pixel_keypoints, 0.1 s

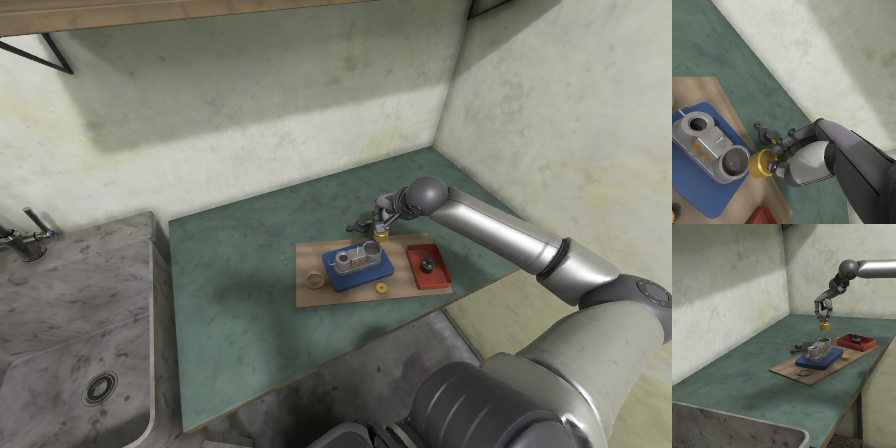R 113 4 664, 1 67 75, -34 -70 63, 4, tips 13 31 104, 20 48 105, 5 47 104, -8 35 48. Base. Head -30 48. Camera 646, 0 -67 -74

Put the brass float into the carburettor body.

R543465517539521519536514511t501509498i499494498m500497499r500501499 B500500500 E501500
